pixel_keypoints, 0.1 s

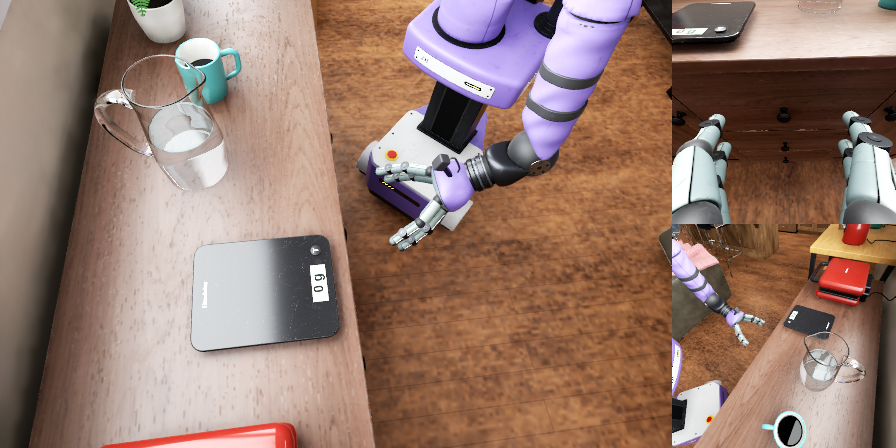R 109 -32 755, -84 33 43, -12 -89 44, 126, tips 19 -74 147, 18 74 147, -18 74 147, -18 -74 147. Camera 1401, 4 -45 -89

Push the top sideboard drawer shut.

R617438500562523502549427498t500499500i500500500m500500500r500500500
